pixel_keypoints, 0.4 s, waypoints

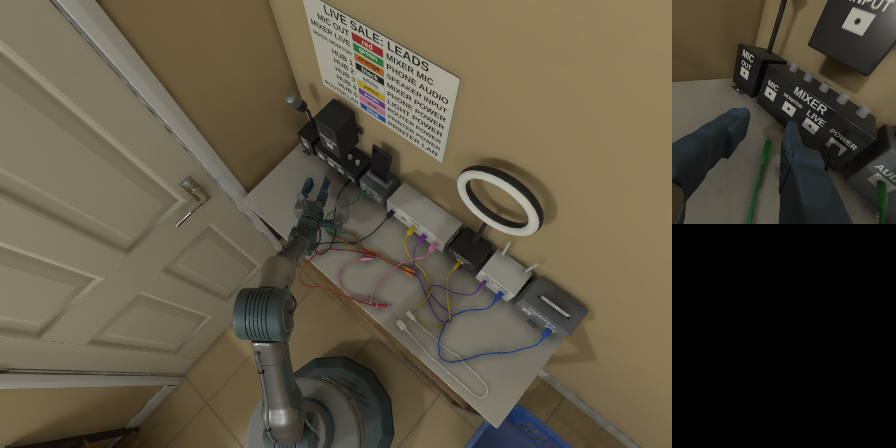R -38 -137 1304, 24 -75 61, 95 7 -29, 40. Base. Camera 2046, -14 -37 -92

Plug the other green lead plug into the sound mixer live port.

R477476521483437517493438521 B500500500
